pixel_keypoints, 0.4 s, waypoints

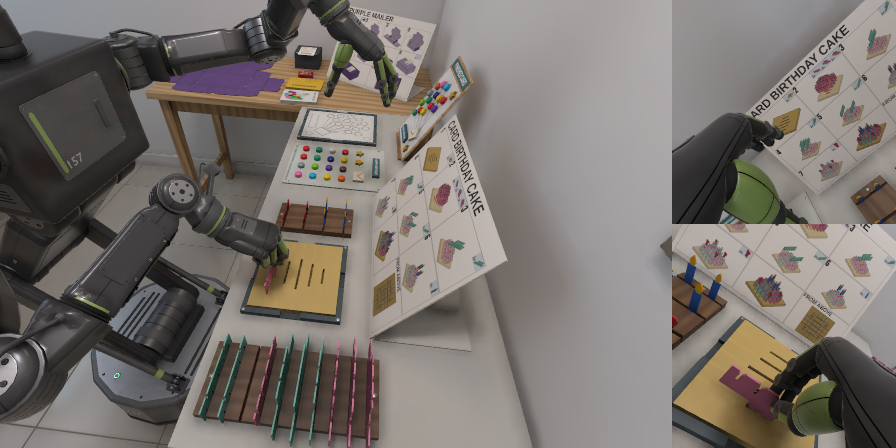R -132 71 669, 13 66 74, 99 -3 -14, 0, tips 15 41 124, 24 54 125, 6 53 125, -10 42 56, -22 42 51. L 43 -252 641, -5 71 70, -97 -19 12, 96, tips 15 12 123, 21 -106 124, 4 -106 125, -13 -107 122, -28 -104 102. Base. Camera 591, 5 -71 -70

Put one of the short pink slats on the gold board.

R417493507431553504440552504t501513496i498493497m499493497r500500500l500500500 L527204500492301500550313500 B500500500
